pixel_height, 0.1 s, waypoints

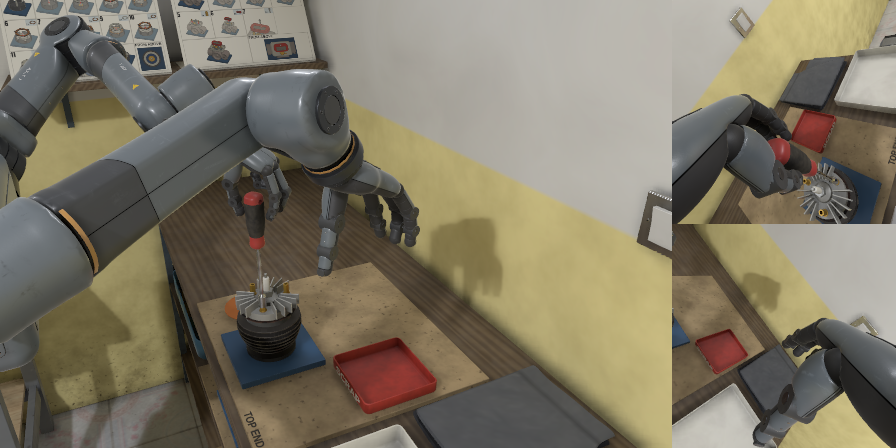R 23 319 603, 0 100 1, 68 0 74, 96, tips 17 -13 122, 29 106 123, 6 107 125, -18 107 121. L -144 386 875, -1 100 1, -98 -1 19, 40, tips 17 -18 124, 26 -75 125, 6 -75 125, -13 -40 66. Base. Camera 738, -1 43 90, 100 2 0

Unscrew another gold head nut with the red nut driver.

R358247417500500499500t500500500i500500500m500500500r500500500 L255208351499545500501t500500500i500500500m500499500r500500500 B500500500
